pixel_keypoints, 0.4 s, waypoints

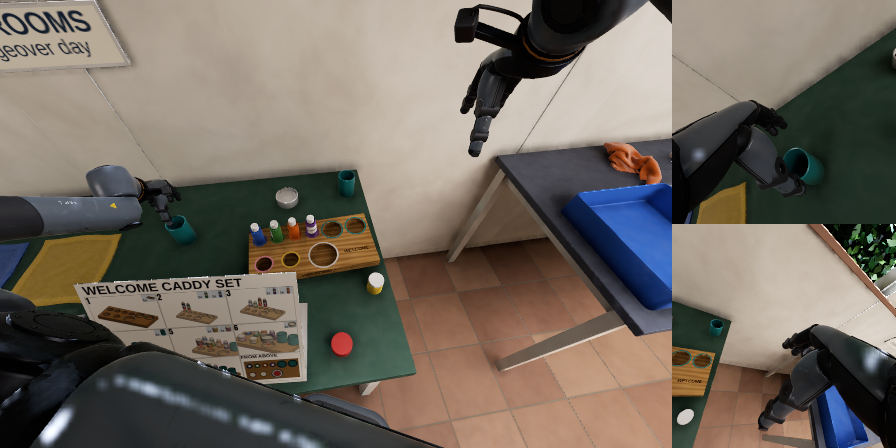R 220 -156 421, 0 62 79, 28 -76 59, 96, tips 17 -13 122, 29 106 123, 6 107 125, -18 107 121. L -481 -43 778, 0 63 78, 25 75 -61, 83, tips 16 3 124, 28 -96 125, 6 -96 125, -13 -40 66. Base. Head 16 52. Camera 732, 0 -62 -79

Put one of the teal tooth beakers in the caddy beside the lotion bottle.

R677220499638384500636325500t500500500 L308435509330499512334464505t500500500i500501500m500500500r500499500 B500500500
